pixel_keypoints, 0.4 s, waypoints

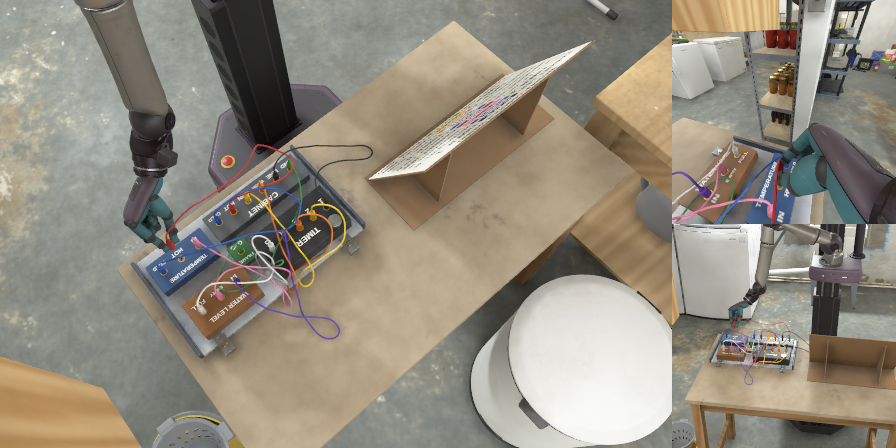R -320 34 1129, 41 72 57, -76 61 -23, 0, tips 12 36 125, 16 57 127, 7 45 64, -10 43 57, -22 42 52. Base. Camera 1149, -5 -38 -92

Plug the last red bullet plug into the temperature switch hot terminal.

R302470533342531531333541531t502513496i502487496m500500499r500500500l500500500
